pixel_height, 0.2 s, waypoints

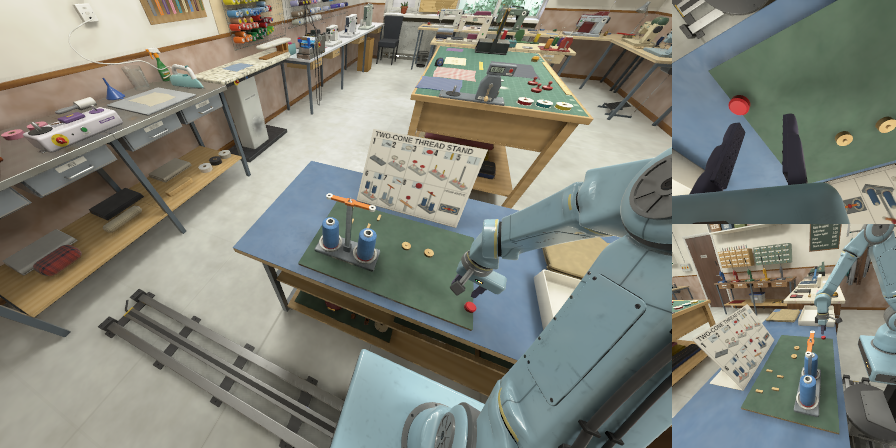R 338 573 297, -10 100 -3, -82 -6 57, 43. Base. Head 23 48. Camera 676, 0 74 67, 100 0 0

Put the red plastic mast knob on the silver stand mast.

R465293079503483492500 B500500500
